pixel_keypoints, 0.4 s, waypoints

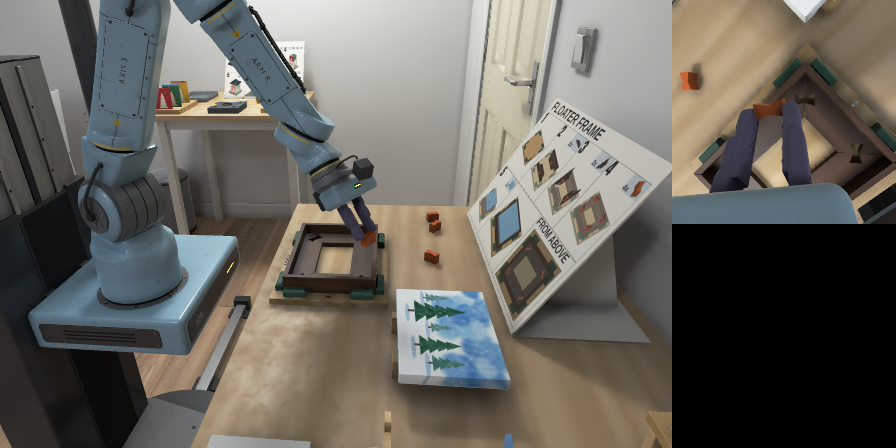R 39 13 754, 48 88 1, -64 36 -68, 22. Camera 1249, -3 -90 -44

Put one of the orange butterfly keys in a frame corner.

R484460513517554490508560514
